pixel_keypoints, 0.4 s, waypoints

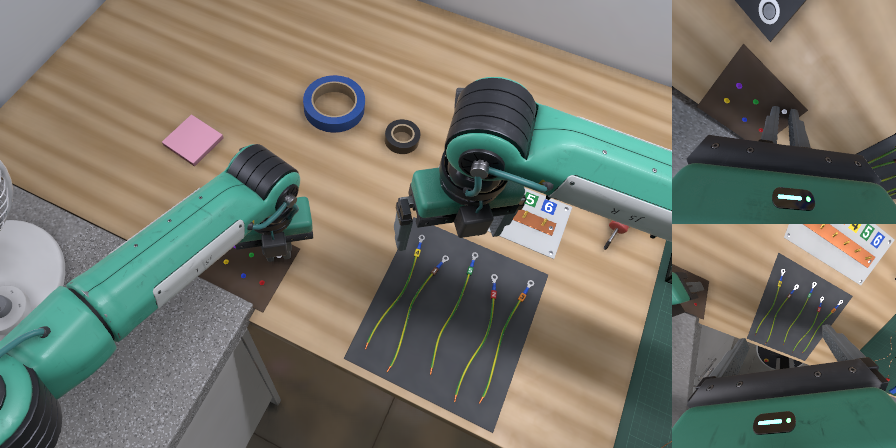R 140 10 694, 0 46 89, 99 -14 8, 110. L -91 43 879, 0 46 89, 99 -14 8, 15. Camera 819, 0 -46 -89

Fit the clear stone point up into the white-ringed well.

R631436500559522500660500500 L435489509452540508431545508
